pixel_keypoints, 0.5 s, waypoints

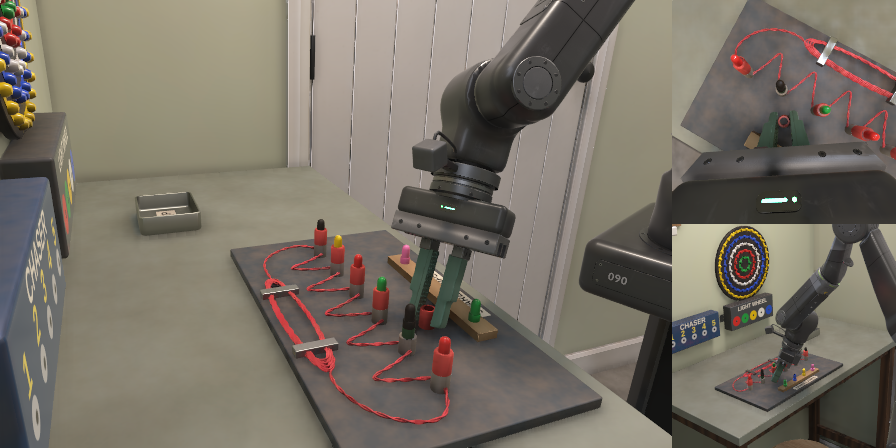R 95 90 565, -27 96 -1, -83 -22 51, 16. Base. Camera 318, 3 -93 -36

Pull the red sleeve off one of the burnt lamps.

R620472505613651498569628511 B499500500
